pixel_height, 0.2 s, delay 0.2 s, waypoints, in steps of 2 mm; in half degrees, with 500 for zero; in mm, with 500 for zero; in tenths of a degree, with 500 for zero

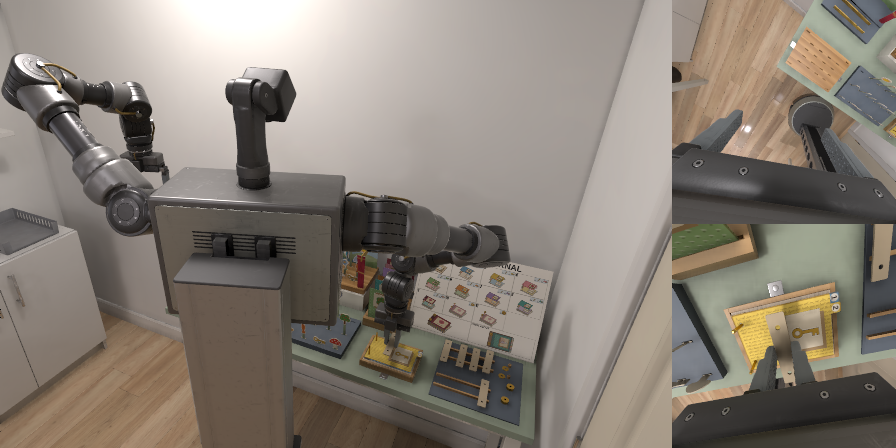R 200 917 1018, 0 100 0, 91 0 -41, 21. L -557 506 1193, 0 100 0, 100 0 -8, 110. Base. Camera 1797, 1 45 89, 100 -3 0

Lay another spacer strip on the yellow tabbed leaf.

R378336439500500501493 L147191646 B500500501
